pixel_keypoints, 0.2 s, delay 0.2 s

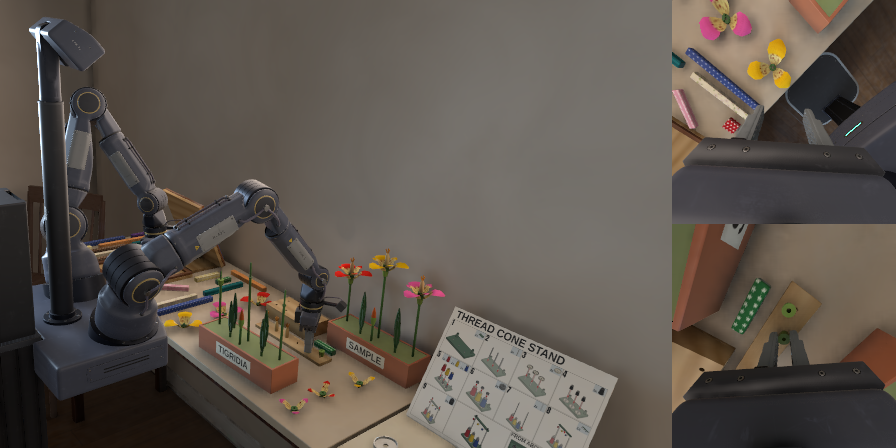R -79 356 1818, -8 95 31, -12 30 -95, 16. L -520 148 1852, 2 96 29, -13 29 -95, 56. Base. Camera 925, 8 -95 -30

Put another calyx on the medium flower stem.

R475615495473668493472674497 L321516500 B500500500
